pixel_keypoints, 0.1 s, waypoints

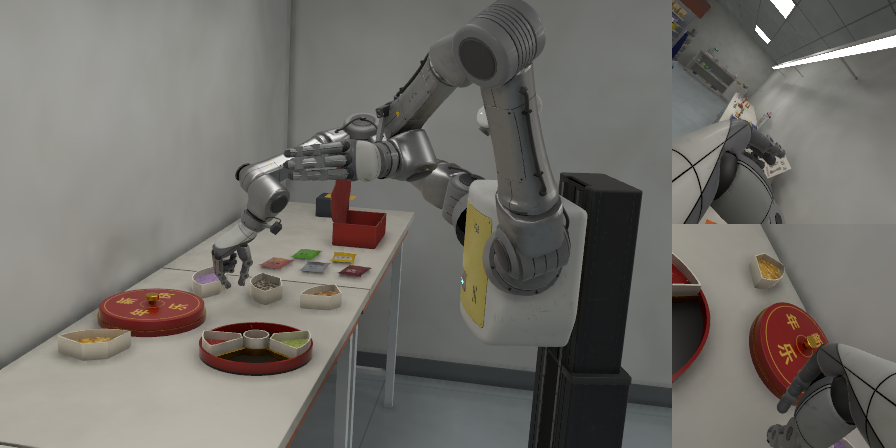R -246 139 1945, 5 89 45, -96 16 -21, 6, tips 16 34 134, 17 67 135, 7 47 80, -11 43 71. L -68 -108 1320, -100 9 0, -1 -8 100, 104, tips 9 10 133, 25 -112 135, 6 -113 135, -11 -113 131. Base. Camera 670, 4 -97 -22

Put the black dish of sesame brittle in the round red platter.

R400520520411571532399576532t500498500i499500500m500500499r500500500 L530391500459401500456401500 B500500500
